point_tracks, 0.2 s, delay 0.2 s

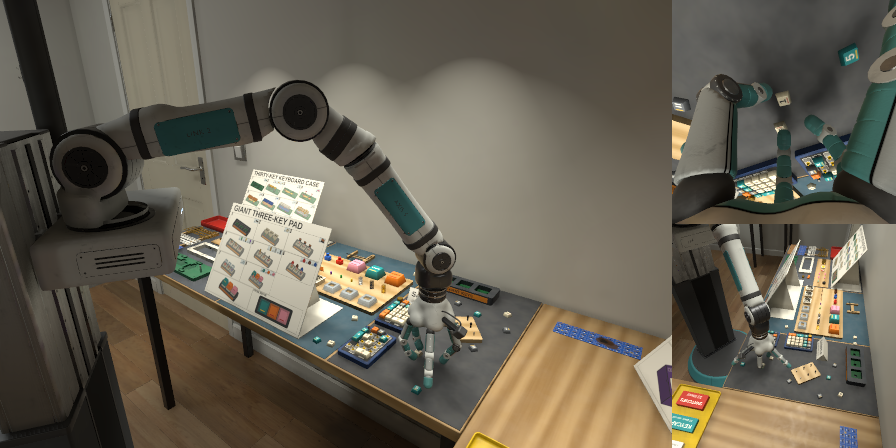R 215 300 942, 2 94 34, -86 -16 49, 51, tips 0 -34 147, 113 -36 129, 19 28 146, -20 27 146, -112 -36 130. Base. Camera 644, -2 -94 -34
0: (430.4, 307.2, 0.901)
1: (442.6, 357.1, 0.924)
2: (412.8, 347.5, 0.959)
3: (0.000, -0.034, 0.147)
4: (0.113, -0.036, 0.129)
5: (0.019, 0.028, 0.146)
6: (-0.020, 0.027, 0.146)
7: (-0.112, -0.036, 0.130)
base: (0.000, 0.000, 0.000)

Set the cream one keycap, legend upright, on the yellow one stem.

0: (429.8, 317.2, 0.903)
1: (435.8, 364.6, 0.933)
2: (418.1, 358.7, 0.954)
3: (0.000, -0.017, 0.147)
4: (0.112, -0.036, 0.129)
5: (0.010, 0.015, 0.146)
6: (-0.010, 0.015, 0.146)
7: (-0.114, -0.037, 0.128)
